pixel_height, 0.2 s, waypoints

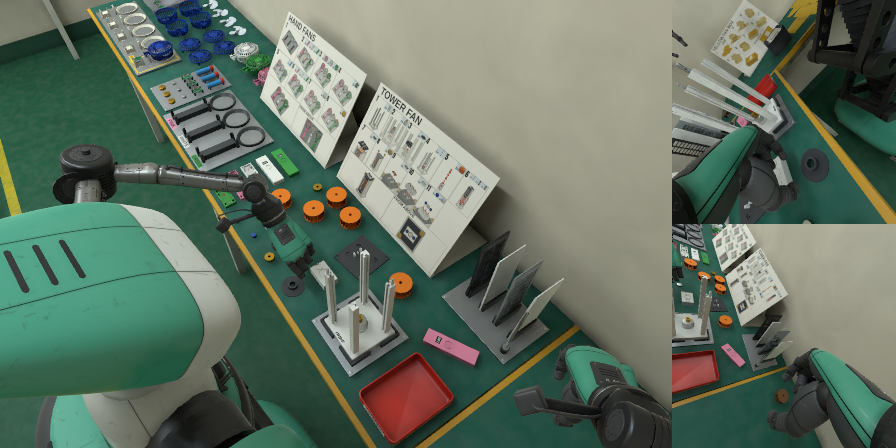R 283 651 204, -1 100 0, 28 0 96, 29, tips 15 16 124, 15 77 126, 7 43 74, -10 40 66, -21 39 59. L -130 921 592, 13 99 9, -55 0 84, 21, tips 15 -22 124, 15 -72 125, 6 -43 75, -10 -40 66, -21 -39 60. Base. Camera 985, -3 79 61, 100 4 0

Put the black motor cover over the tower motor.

R559393334500500500499t501500500i500499500m500500500r500500499l500501498 L295266064500500500501t499500500i500501501m500500500r500500500l499500500 B500501500
